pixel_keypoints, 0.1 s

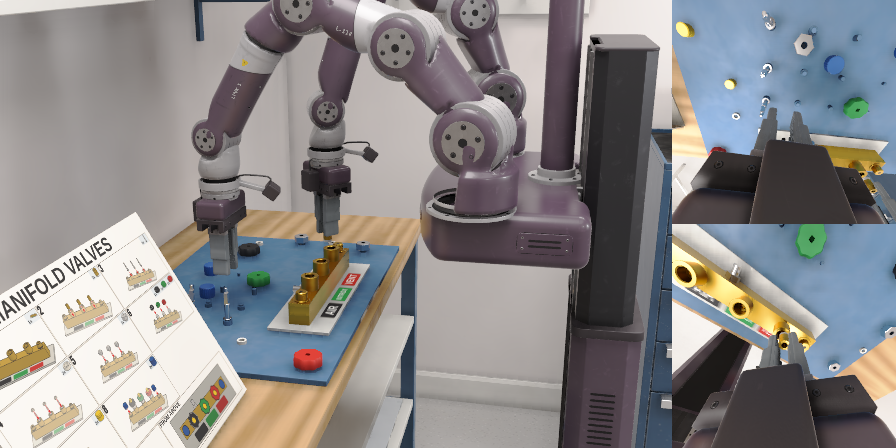R -16 6 1556, 1 96 30, -54 -24 81, 15. L -189 69 1415, 2 95 30, 30 -30 91, 21. Base. Camera 590, -2 -95 -30

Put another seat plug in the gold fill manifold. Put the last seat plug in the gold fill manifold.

R492414500498510501490504498 L355461499364556500353568500 B500500500
